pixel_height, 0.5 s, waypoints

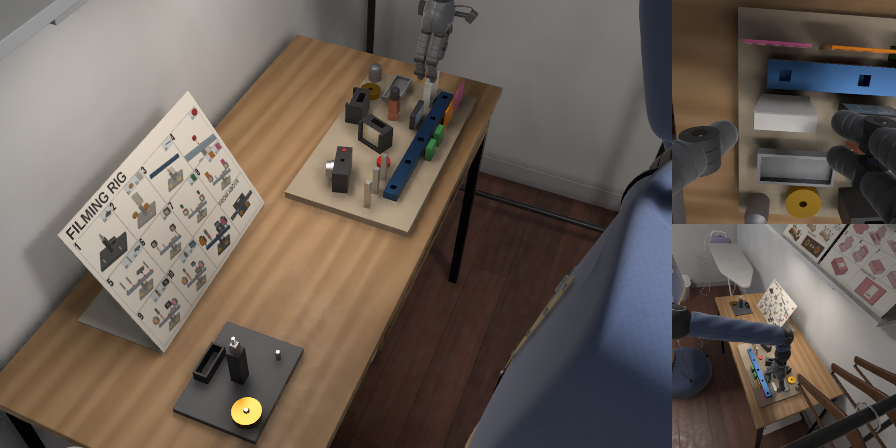R 237 1025 1478, 0 100 0, -41 0 -91, 71, tips 0 -47 176, 15 46 178, -15 46 178. Base. Camera 1156, 0 73 68, 100 0 0

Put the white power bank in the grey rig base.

R432076090500500500501t500500500i500500500m500500500 B500500500
